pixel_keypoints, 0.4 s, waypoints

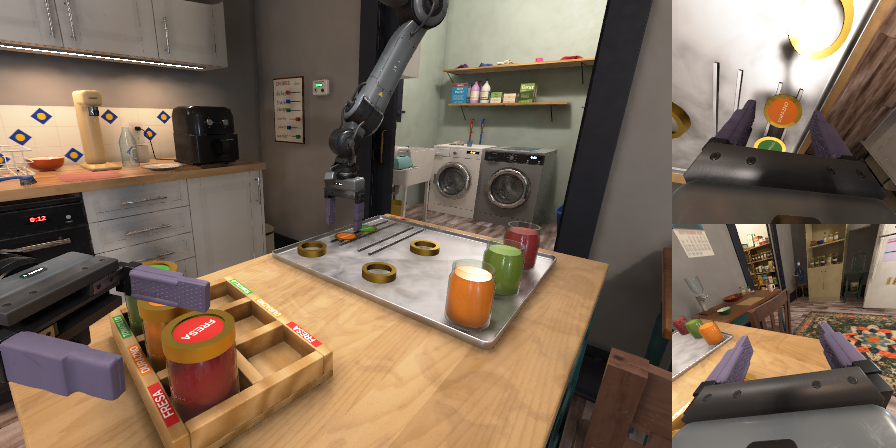R -138 80 266, 98 16 -14, -18 29 -94, 94. L 21 -4 921, -1 95 30, -82 -18 55, 76. Base. Camera 330, 1 -95 -30

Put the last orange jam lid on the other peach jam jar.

R190608497 L511434516495493516525504516 B500500500
